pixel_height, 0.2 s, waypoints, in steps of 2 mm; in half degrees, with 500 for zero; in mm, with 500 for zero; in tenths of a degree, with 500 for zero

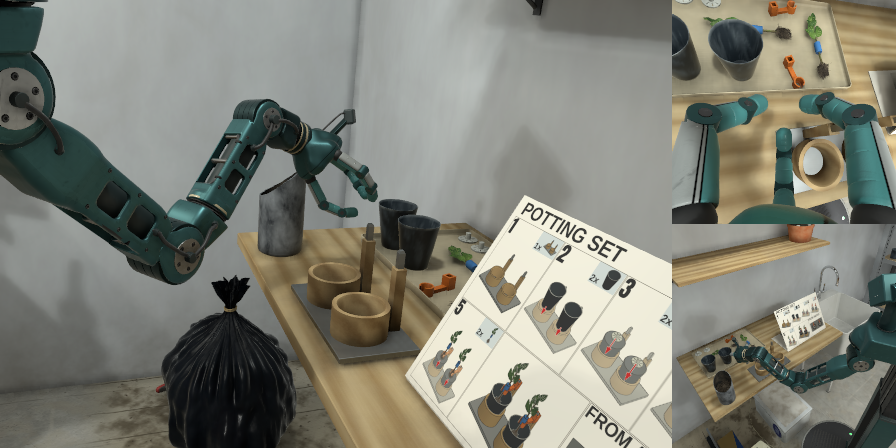R 71 324 1102, 75 66 -1, -16 16 -97, 37, tips 0 -28 152, 23 13 152, -23 13 152. Base. Camera 1367, 2 32 95, 100 -7 0

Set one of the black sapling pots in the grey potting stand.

R361198521500500500502t500500500i501501500m498501500 B526500496
